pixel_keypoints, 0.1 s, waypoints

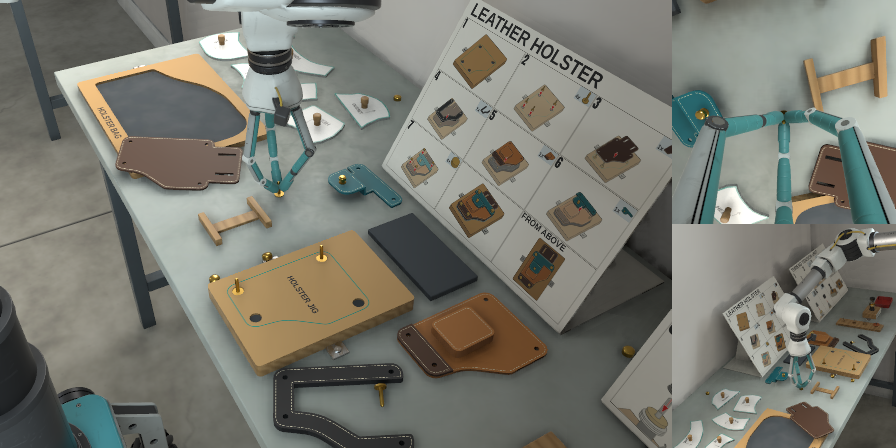R -89 -63 1126, 0 76 64, -96 -18 22, 1, tips 0 -7 200, 6 3 200, -6 4 200. Base. Camera 704, 0 -76 -64

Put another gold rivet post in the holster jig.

R437316485446420486436416485t500504498i495498497m506496497
